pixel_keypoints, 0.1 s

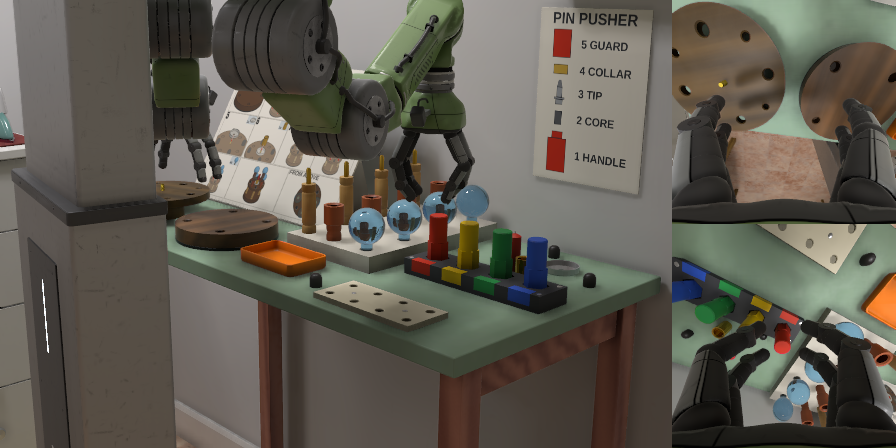R 142 -50 1418, 0 97 26, -94 -8 33, 38, tips 19 -27 147, 18 27 147, -18 26 147, -18 -26 147. L -283 -102 1740, 0 97 25, 77 16 -62, 126, tips 18 74 147, 18 -74 147, -18 -74 147, -18 74 147. Base. Camera 448, 0 -97 -25

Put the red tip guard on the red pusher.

R590323480609447480568443481t500500500i500500500m500500500r500500500 L343318500373423500320408500 B500500500
